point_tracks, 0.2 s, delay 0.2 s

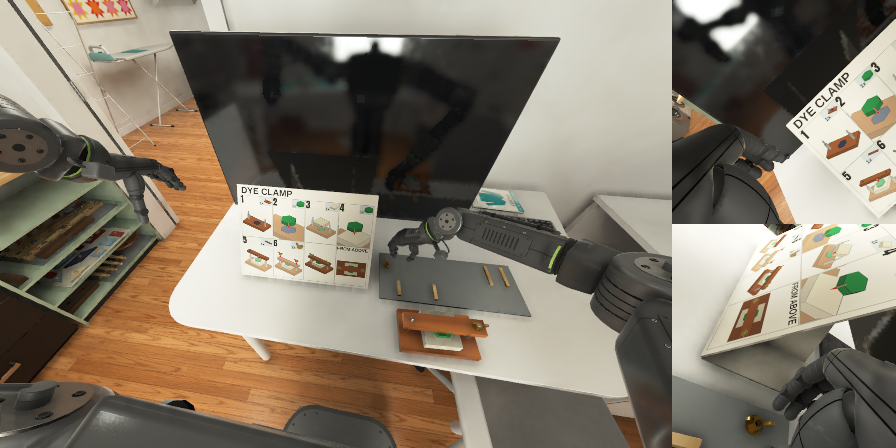R 200 99 682, 5 71 70, -89 -30 36, 29, tips 13 18 104, 17 60 106, 3 61 105, -11 61 102, -23 63 91. L -334 -44 433, 0 70 72, -17 71 -69, 81, tips 13 10 103, 18 -89 104, 3 -90 105, -11 -90 102, -24 -88 86. Base. Camera 663, 0 -70 -72
0: (407.7, 227.9, 0.598)
1: (408.7, 258.2, 0.673)
2: (392.6, 252.6, 0.691)
3: (0.013, 0.018, 0.104)
4: (0.017, 0.060, 0.106)
5: (0.003, 0.061, 0.105)
6: (-0.011, 0.061, 0.102)
7: (-0.023, 0.063, 0.091)
10: (119.1, 140.6, 0.347)
11: (142.2, 218.2, 0.399)
12: (178.9, 184.8, 0.468)
13: (0.013, 0.010, 0.103)
14: (0.018, -0.089, 0.104)
15: (0.003, -0.090, 0.105)
16: (-0.011, -0.090, 0.102)
17: (-0.024, -0.088, 0.086)
base: (0.000, 0.000, 0.000)

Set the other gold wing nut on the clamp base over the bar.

0: (395.9, 229.6, 0.639)
1: (396.4, 256.3, 0.721)
2: (380.9, 253.0, 0.730)
3: (0.013, 0.018, 0.105)
5: (0.003, 0.060, 0.105)
10: (119.0, 140.6, 0.348)
11: (142.1, 218.2, 0.399)
12: (178.9, 184.9, 0.468)
